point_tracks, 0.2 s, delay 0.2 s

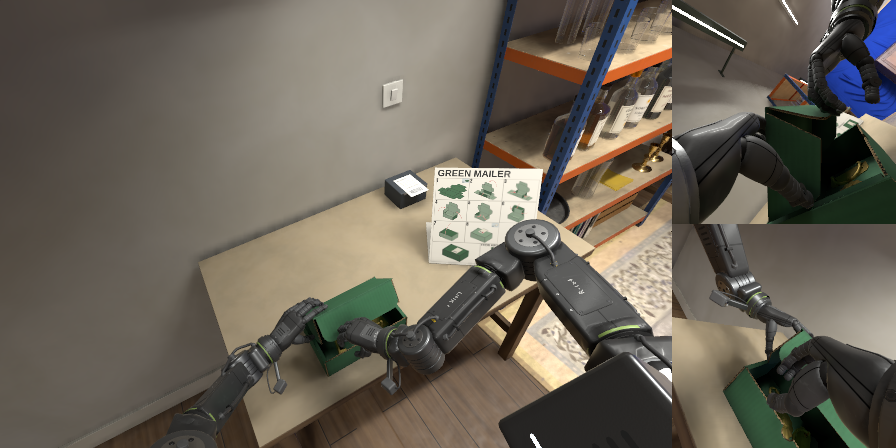R 33 281 813, -23 56 79, -79 -58 18, 27, tips 12 19 104, 17 59 105, 3 59 105, -10 58 102, -23 61 92. L -47 241 874, 65 1 76, -34 90 27, 77, tips 14 5 104, 17 -86 104, 4 -84 105, -11 -85 103, -23 -84 88. Base. Camera 1672, -8 -73 -68
0: (365.4, 329.6, 0.717)
1: (357.8, 353.5, 0.809)
2: (341.3, 340.1, 0.817)
3: (0.012, 0.019, 0.104)
4: (0.017, 0.059, 0.105)
5: (0.003, 0.059, 0.105)
6: (-0.010, 0.058, 0.102)
7: (-0.023, 0.061, 0.092)
10: (277.9, 332.2, 0.783)
11: (309.2, 337.7, 0.888)
12: (322.3, 304.8, 0.861)
13: (0.014, 0.005, 0.104)
14: (0.017, -0.086, 0.104)
15: (0.004, -0.084, 0.105)
16: (-0.011, -0.085, 0.103)
17: (-0.023, -0.084, 0.088)
base: (0.000, 0.000, 0.000)

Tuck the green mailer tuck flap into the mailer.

0: (367.7, 333.9, 0.722)
1: (359.7, 356.6, 0.814)
2: (343.0, 343.8, 0.822)
3: (0.012, 0.020, 0.104)
6: (-0.012, 0.086, 0.101)
10: (280.9, 336.0, 0.789)
11: (311.0, 340.7, 0.895)
12: (324.8, 308.6, 0.867)
13: (0.009, 0.016, 0.100)
14: (0.022, -0.067, 0.108)
15: (0.003, -0.084, 0.105)
